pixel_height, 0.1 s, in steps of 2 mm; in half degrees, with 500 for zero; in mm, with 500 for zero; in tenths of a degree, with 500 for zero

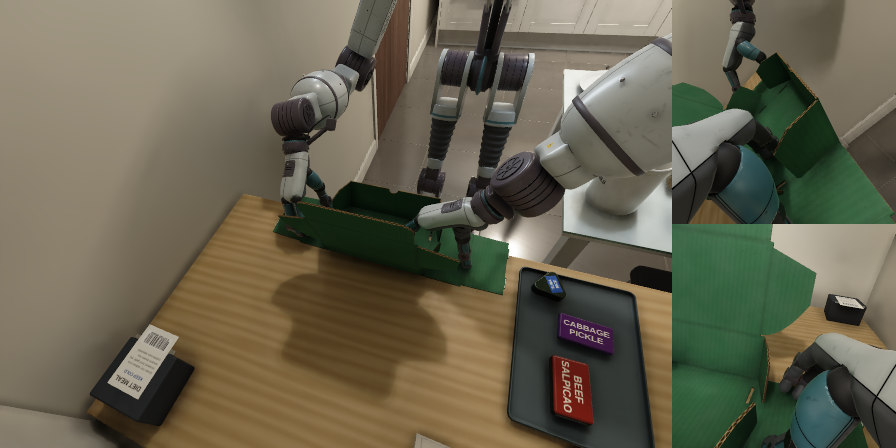R -127 633 506, 32 91 -26, -47 -9 -88, 59, tips 24 19 153, 30 98 155, 6 98 154. L 134 641 389, -10 97 -20, 94 3 -35, 119, tips 20 14 152, 29 -128 154, 6 -130 155. Base. Camera 1500, -10 79 60, 99 13 0

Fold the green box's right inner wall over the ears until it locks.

R319223425499500500501t495499500i500500500m500501501 L435252430501500500478t508483505i502517504m500500500 B500500500
